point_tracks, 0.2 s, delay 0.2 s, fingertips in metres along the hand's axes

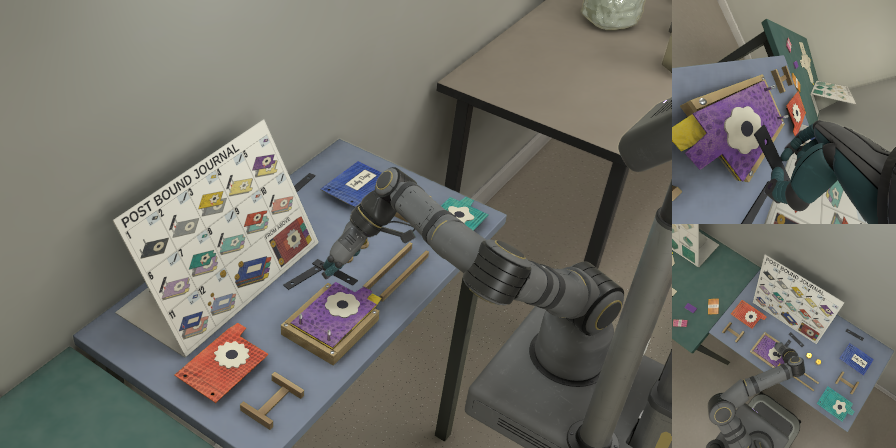R -8 93 1729, -34 53 78, -63 49 -61, 6, tips 15 25 91, 15 50 92, 5 38 53. Base. Camera 1264, 4 -76 -64
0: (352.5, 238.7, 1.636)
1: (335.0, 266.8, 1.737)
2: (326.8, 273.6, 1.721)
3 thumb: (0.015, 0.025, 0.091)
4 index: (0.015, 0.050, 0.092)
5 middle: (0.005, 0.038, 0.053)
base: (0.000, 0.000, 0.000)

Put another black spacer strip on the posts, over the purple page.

0: (337.2, 276.0, 1.565)
1: (318.7, 304.9, 1.663)
2: (312.2, 310.9, 1.651)
3 thumb: (0.016, 0.031, 0.089)
4 index: (0.016, 0.046, 0.089)
